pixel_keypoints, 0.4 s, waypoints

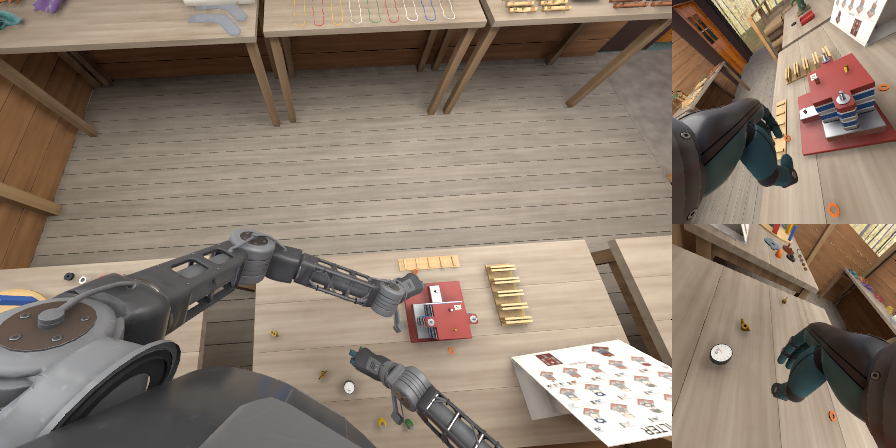R 94 453 792, 4 37 93, -91 -37 18, 32, tips 15 24 124, 23 71 125, 6 71 125, -10 41 66. L 229 226 809, 0 33 94, -91 38 -14, 18, tips 17 -24 107, 17 -70 108, 6 -43 74, -10 -40 66. Base. Camera 994, 0 -33 -94

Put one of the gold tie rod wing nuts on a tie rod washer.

R487747519495734521483726516t500500500i500499500m500499500r499499500 L577594500563601501570596499t501500501i500500500m500500499r500500500
